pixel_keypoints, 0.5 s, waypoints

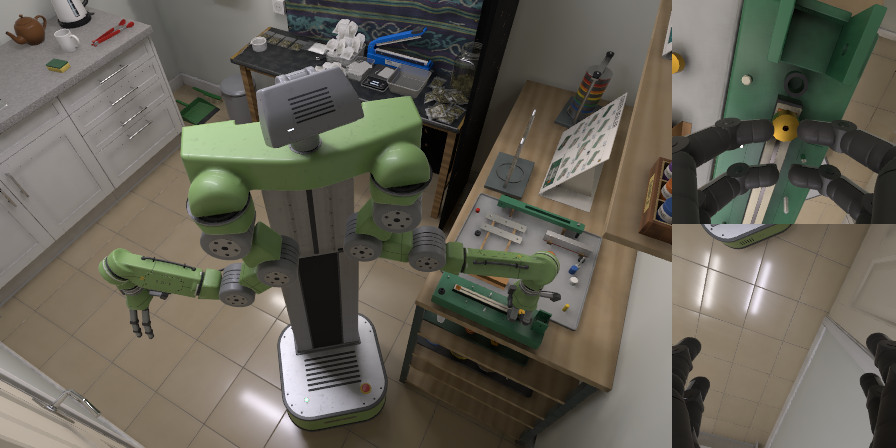R -551 266 1339, 4 62 79, -14 78 -61, 126, tips 18 -74 147, 18 74 147, -18 74 147, -18 -74 147. L 554 271 1367, 4 62 79, -26 76 -59, 15, tips 19 16 129, 18 -15 130, -18 -11 128, -18 11 128. Base. Camera 1341, -4 -62 -79

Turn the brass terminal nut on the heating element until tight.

R304600500r500500500 L691594506677625512682623499t500499500i500503500m500502499r500498499
